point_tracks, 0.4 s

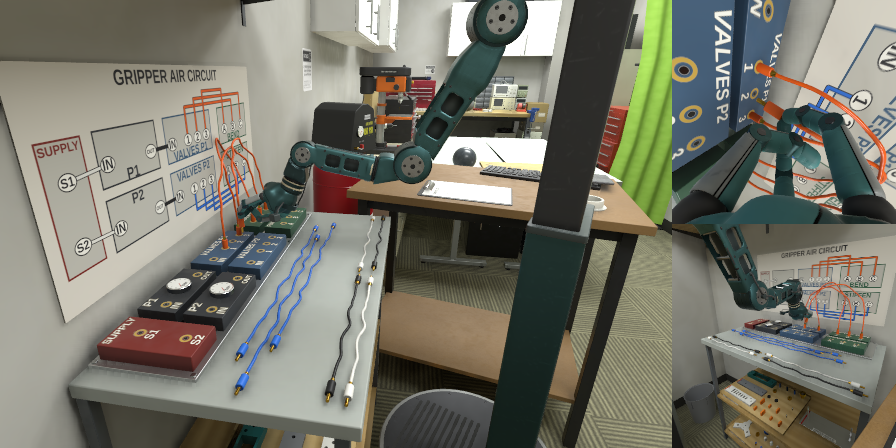R -248 -21 1067, -87 39 32, -42 -91 -2, 15, tips 0 30 105, 6 4 149, -9 5 150. Base. Camera 1350, 0 -93 -36
0: (279.4, 196.9, 1.029)
1: (245.5, 221.0, 1.067)
2: (240.0, 209.3, 1.067)
3: (0.000, 0.030, 0.105)
4: (0.006, 0.004, 0.149)
5: (-0.009, 0.005, 0.150)
base: (0.000, 0.000, 0.000)

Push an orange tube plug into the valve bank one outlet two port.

0: (271.2, 208.8, 1.060)
1: (235.1, 226.6, 1.096)
2: (230.6, 215.0, 1.090)
4: (-0.011, -0.006, 0.136)
5: (0.004, -0.002, 0.141)
